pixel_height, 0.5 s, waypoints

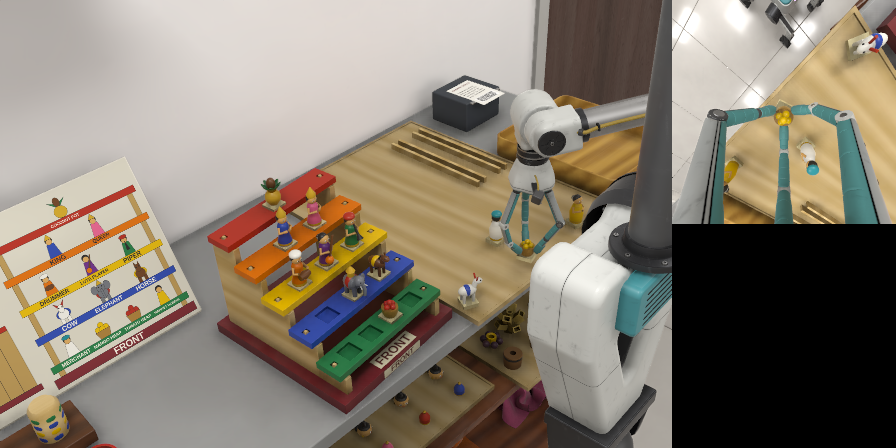R 295 958 1237, 0 100 0, -83 0 56, 26, tips 0 -20 199, 16 9 199, -17 10 199. Base. Camera 1028, -5 57 82, 100 9 0

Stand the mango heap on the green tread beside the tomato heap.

R526238088500500500486t500506498i492495497m509495497 B500500500
